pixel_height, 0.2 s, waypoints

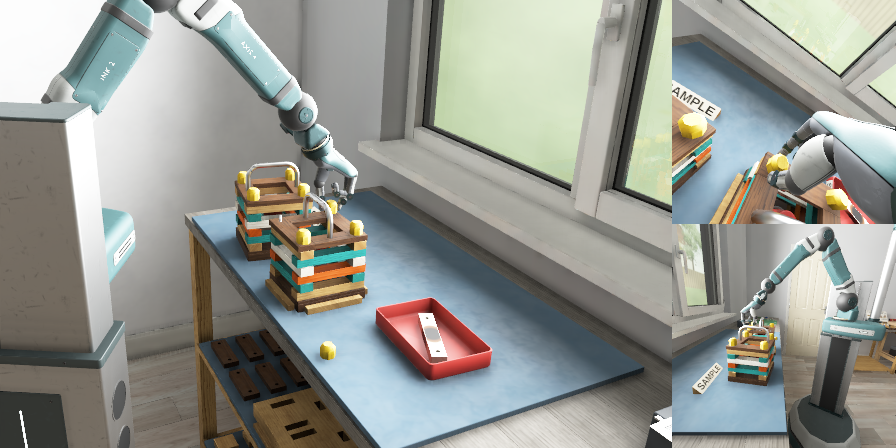R 7 538 1408, -15 99 7, 94 11 33, 11, tips 13 27 124, 15 63 125, 6 44 72. Base. Camera 714, 1 38 92, 100 -3 0

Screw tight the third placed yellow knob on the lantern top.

R331203177515526503503t502497500i500504500m500500502 B500500500
